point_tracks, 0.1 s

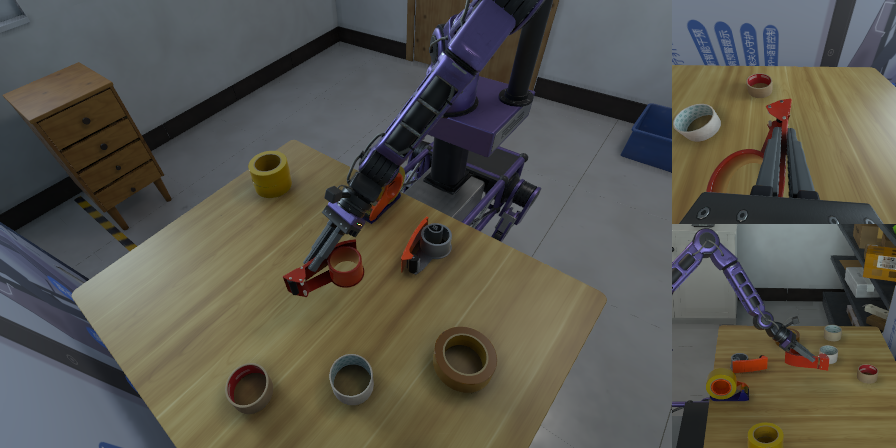R -50 82 815, -56 81 16, -61 -54 58, 8. Camera 780, -11 -66 -74
0: (343.3, 215.5, 0.795)
1: (314.9, 265.8, 0.807)
2: (307.3, 257.9, 0.823)

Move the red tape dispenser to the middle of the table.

0: (324.5, 223.5, 0.807)
1: (292.9, 269.1, 0.826)
2: (288.6, 263.0, 0.838)
